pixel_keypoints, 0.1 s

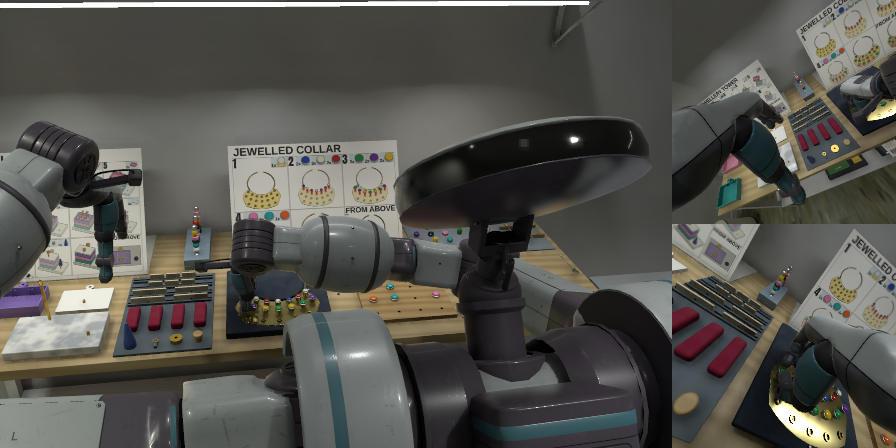R -195 168 1305, -3 85 53, -17 -53 83, 1, tips 24 42 133, 27 70 136, 9 55 81. L -390 46 1048, -2 88 47, 18 47 -87, 119, tips 21 14 152, 30 -130 154, 6 -130 154. Base. Camera 795, 2 -88 -47

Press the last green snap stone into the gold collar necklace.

R406550502410620504409614500t500503499i500497499m500500499 L265445500 B500500500
